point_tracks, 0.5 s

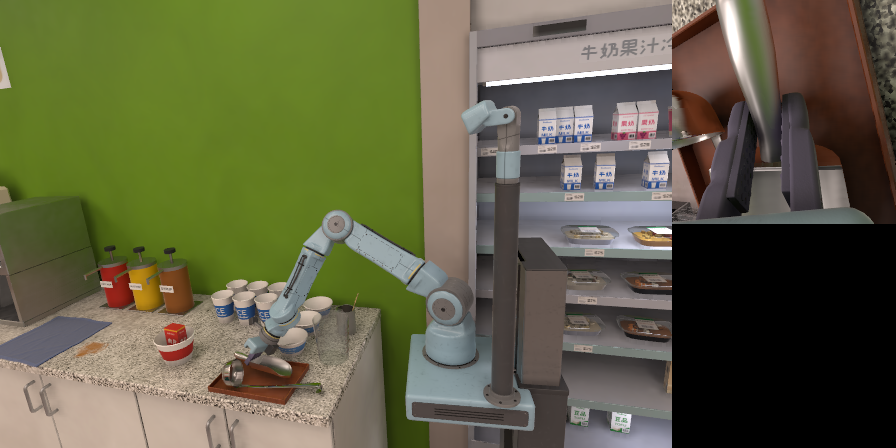R -272 443 1335, -57 81 14, 42 14 90, 16. Base. Camera 777, -8 -96 -25
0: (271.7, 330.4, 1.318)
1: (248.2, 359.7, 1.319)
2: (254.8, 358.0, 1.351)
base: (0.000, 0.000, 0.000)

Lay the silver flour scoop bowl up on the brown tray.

0: (272.4, 333.9, 1.321)
1: (250.6, 362.9, 1.329)
2: (254.3, 361.9, 1.347)
